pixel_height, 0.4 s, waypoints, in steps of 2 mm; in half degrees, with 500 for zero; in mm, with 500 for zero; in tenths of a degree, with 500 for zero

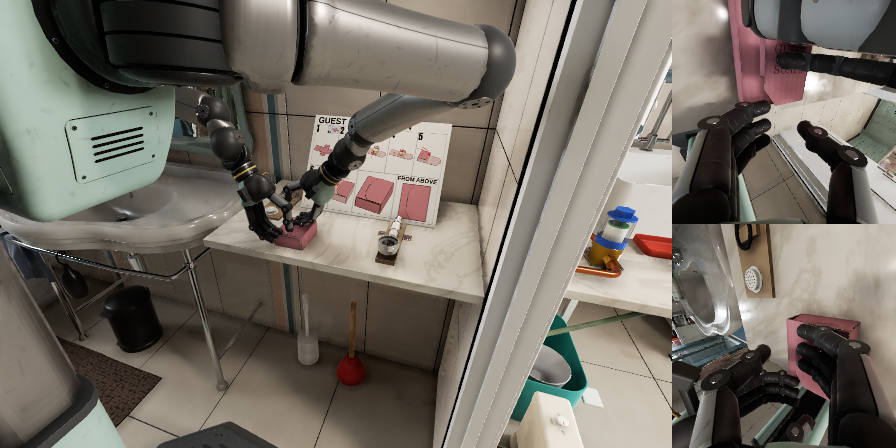R -113 394 783, -62 75 24, 71 66 -23, 29, tips 0 -25 145, 23 23 146, 0 22 147, -23 23 147. L -136 401 694, 49 84 -23, 80 -53 -27, 30, tips 0 25 145, 23 -24 147, 0 -23 146, -23 -23 147. Base. Camera 1326, 0 49 87, 100 0 0

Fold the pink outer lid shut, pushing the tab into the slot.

R293210466500500500500t500500500i500500500m500500500r500501501 L280230460499500500501t500499500i500488502m500500500r500500500 B500500500
